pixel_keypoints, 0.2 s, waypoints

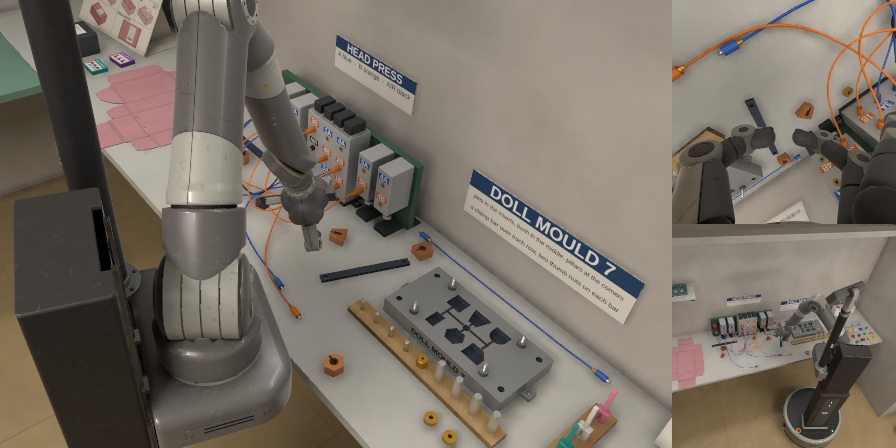R -44 10 1470, 15 48 86, -3 -87 49, 20, tips 0 -23 157, 30 125 157, 0 21 160, -30 123 158. Base. Camera 1107, 6 -75 -66

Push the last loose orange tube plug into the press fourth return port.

R463472492475528489477509488t500500500i500500500m500501500r500503497 B500500500
